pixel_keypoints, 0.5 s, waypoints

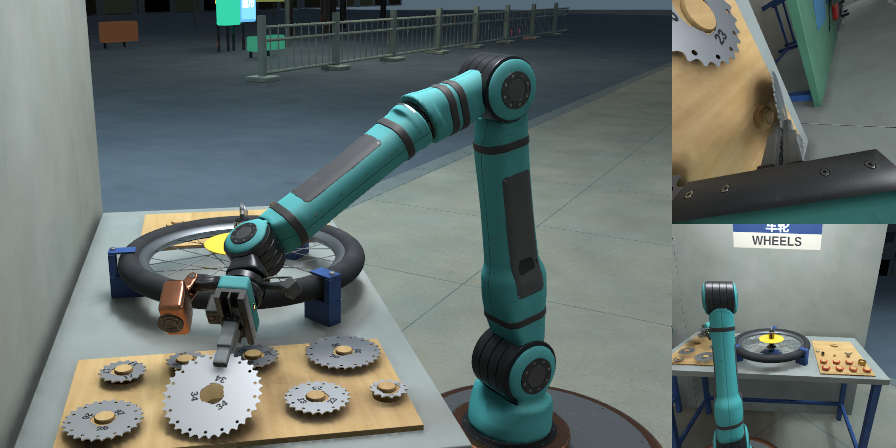R -167 201 1169, -14 70 -70, -7 -71 -70, 1. Camera 601, 0 -96 -28

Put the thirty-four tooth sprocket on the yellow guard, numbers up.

R414489620397558617395546623
